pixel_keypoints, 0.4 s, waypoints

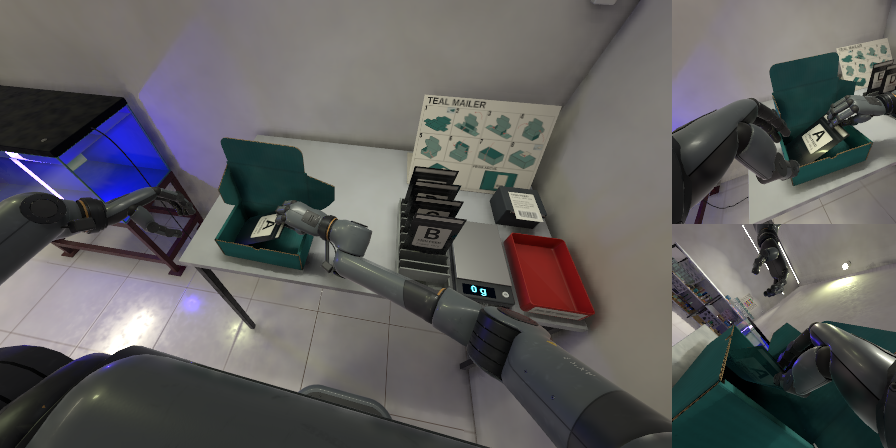R -147 -7 724, -59 2 81, -68 -55 -48, 0, tips 17 36 123, 24 54 125, 6 52 124, -13 50 120. L -350 -7 586, 52 47 72, -18 88 -45, 40, tips 17 -19 123, 26 -75 125, 6 -75 124, -15 -75 121. Base. Camera 1464, 0 -61 -79

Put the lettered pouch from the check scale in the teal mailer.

R460485487455501506444492504t500489499i501510500m500512500r499514501 L287450500338514497352475502t500500500i500500500m500500500r500500500
